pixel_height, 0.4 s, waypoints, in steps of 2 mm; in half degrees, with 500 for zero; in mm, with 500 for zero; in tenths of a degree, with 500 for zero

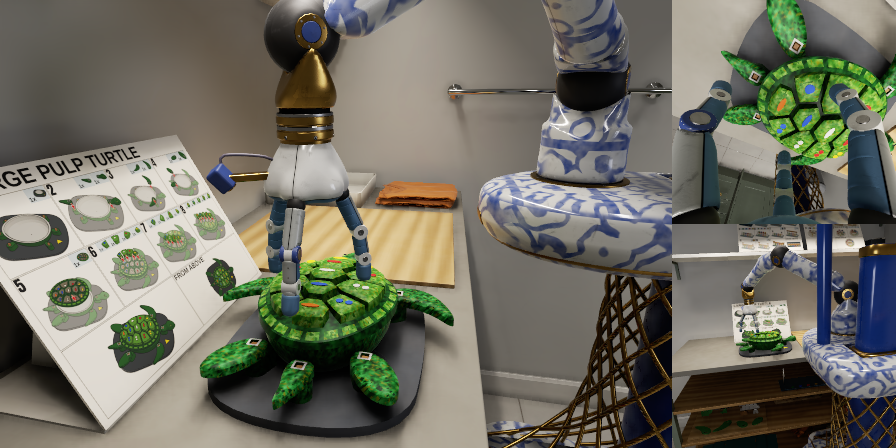R -32 205 482, 0 100 1, 24 -1 97, 114, tips 0 -68 152, 53 31 153, -55 32 153. Base. Camera 1149, 0 29 96, 100 1 0

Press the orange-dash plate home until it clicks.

R307250483500500500529t500486495i518510493m485509493 B500500500
